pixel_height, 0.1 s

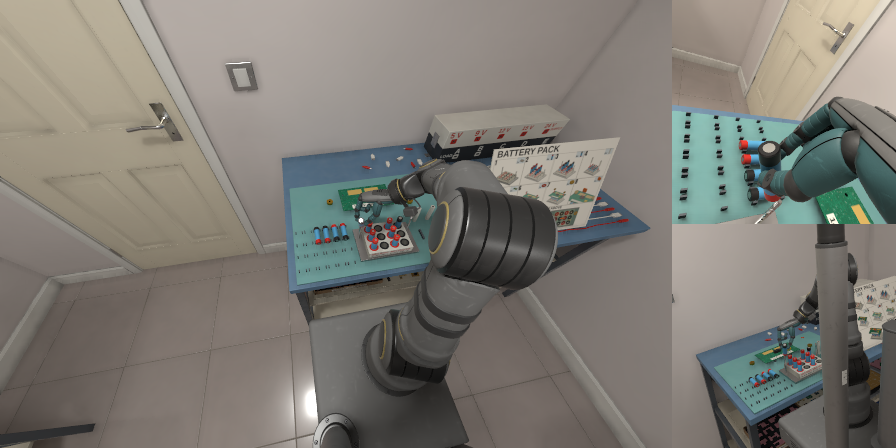R 72 493 391, -28 94 -21, -86 -15 48, 7, tips 13 25 105, 13 50 106, 6 38 53. Base. Camera 652, 0 79 61, 100 0 0

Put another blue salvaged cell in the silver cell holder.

R378220163475516511493t502513496i502488495m500500500 B500500500
